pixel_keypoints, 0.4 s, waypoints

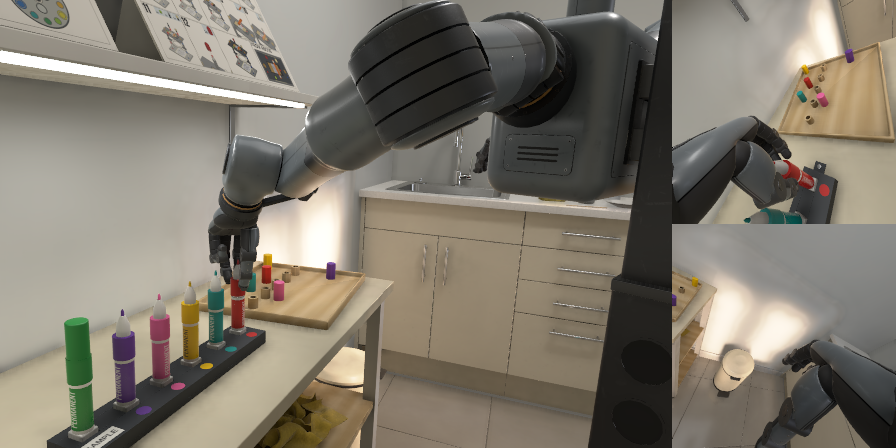R 442 -148 1301, -4 98 19, -70 -16 70, 96, tips 17 -13 122, 29 106 123, 6 107 125, -18 107 121. L -161 89 795, -3 98 17, 50 16 -85, 28, tips 17 -25 123, 26 -69 125, 6 -69 124, -13 -40 64. Base. Camera 358, 4 -98 -18

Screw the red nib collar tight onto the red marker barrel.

R664351500 L402472500417580519387575483t500501501i500500500m500500500r500500502 B500500500
